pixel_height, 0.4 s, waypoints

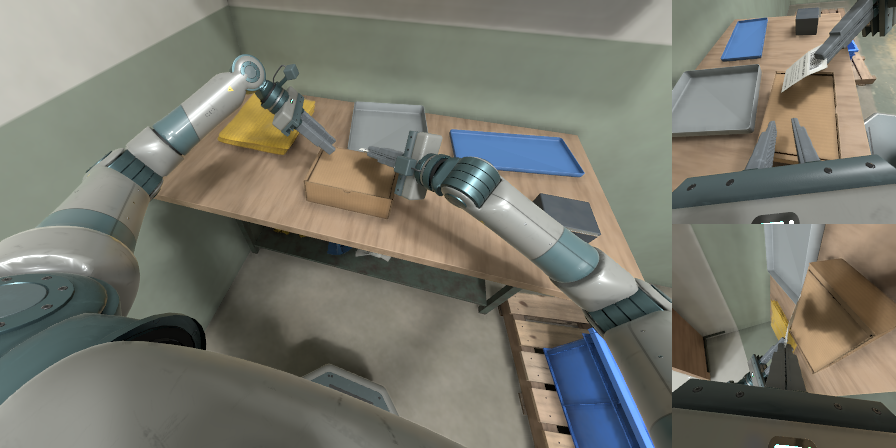R 93 397 517, -50 36 79, -14 86 -48, 0. L -17 445 613, 71 70 -2, -3 0 -100, 29. Base. Camera 582, 0 80 60, 100 0 0

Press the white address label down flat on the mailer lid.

R353147185500501500499 L329144137 B500500500
